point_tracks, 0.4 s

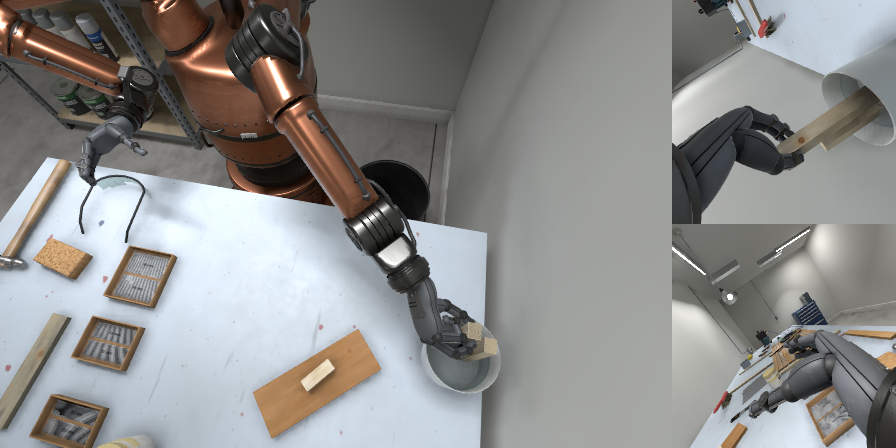R -403 -112 625, 58 72 -38, -81 48 -33, 81, tips 13 -10 103, 18 89 104, 3 90 105, -11 90 102. L 197 165 516, 91 35 22, 24 -88 41, 19, tips 13 -22 105, 20 -54 105, 5 -53 106, -8 -36 48. Camera 749, -5 -45 -89
0: (92.9, 121.4, 0.670)
1: (141.3, 150.3, 0.641)
2: (84.5, 173.6, 0.608)
3: (0.013, -0.010, 0.103)
4: (0.018, 0.089, 0.104)
5: (0.003, 0.090, 0.105)
6: (-0.011, 0.090, 0.102)
10: (396.0, 309.3, 0.490)
11: (466.7, 319.7, 0.524)
12: (464.6, 346.0, 0.508)
13: (0.013, -0.022, 0.105)
14: (0.020, -0.054, 0.105)
15: (0.005, -0.053, 0.106)
16: (-0.008, -0.036, 0.048)

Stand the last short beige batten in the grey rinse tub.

0: (92.9, 121.3, 0.670)
1: (141.3, 150.2, 0.641)
2: (84.6, 173.4, 0.608)
10: (393.3, 314.9, 0.523)
11: (459.7, 329.1, 0.553)
12: (458.3, 344.2, 0.544)
13: (0.013, -0.030, 0.103)
14: (0.019, -0.050, 0.104)
15: (0.005, -0.048, 0.104)
